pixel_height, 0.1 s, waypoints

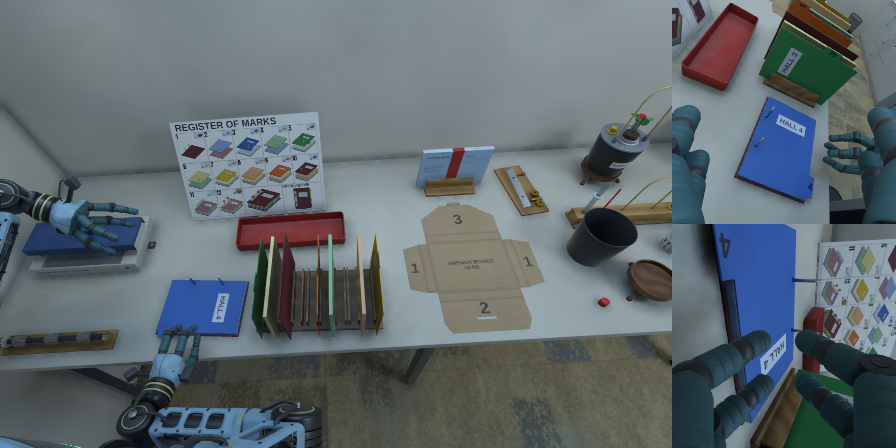R -386 847 294, 4 37 93, 1 -93 37, 16, tips 19 -16 131, 19 16 131, -19 16 130, -19 -16 131. L -518 669 477, 87 49 -6, 19 -43 -88, 112, tips 19 66 131, 19 -66 131, -19 -66 131, -19 66 131. Base. Camera 909, -3 81 58, 100 3 0

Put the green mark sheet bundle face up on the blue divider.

R179323121518498496501t499499500i500502500m500501501r500499501 L121229240500499500500 B500501500
